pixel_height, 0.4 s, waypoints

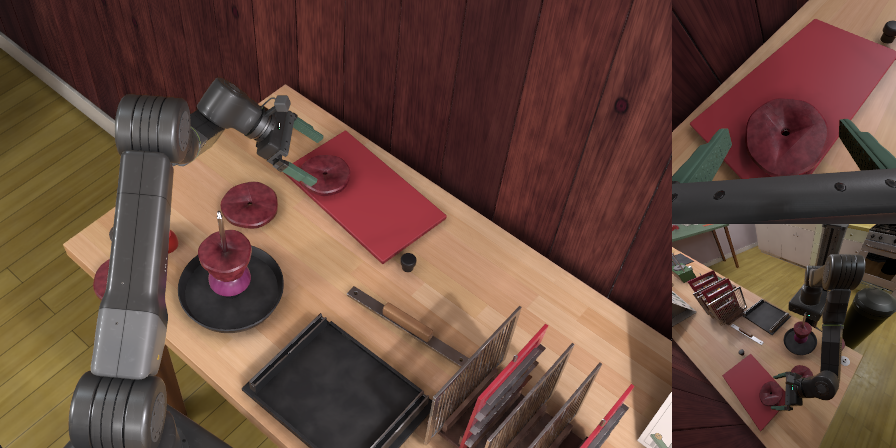R -43 1351 1219, 76 64 -7, -10 0 -100, 110. Base. Camera 1420, 0 79 61, 100 0 0

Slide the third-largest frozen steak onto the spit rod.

R323171029500494500500 B500500500
